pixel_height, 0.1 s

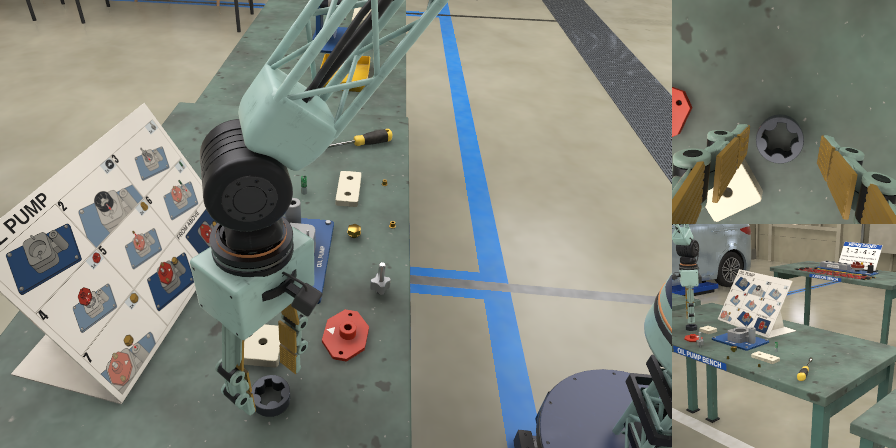R -84 623 427, 0 100 0, -65 0 -76, 76. Camera 691, 1 63 78, 100 -2 0

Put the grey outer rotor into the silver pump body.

R267378051500517500500
